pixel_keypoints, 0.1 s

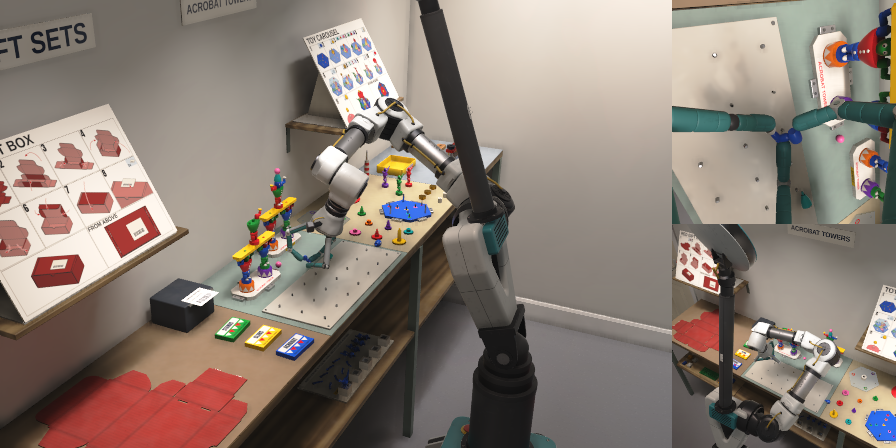R -89 118 2020, -43 75 50, -31 -65 70, 20, tips 0 -16 167, 14 8 167, -15 8 168. Camera 1002, 0 -91 -40

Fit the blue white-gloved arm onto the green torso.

R481509498459560501459550497t500502500i498499499m504497498
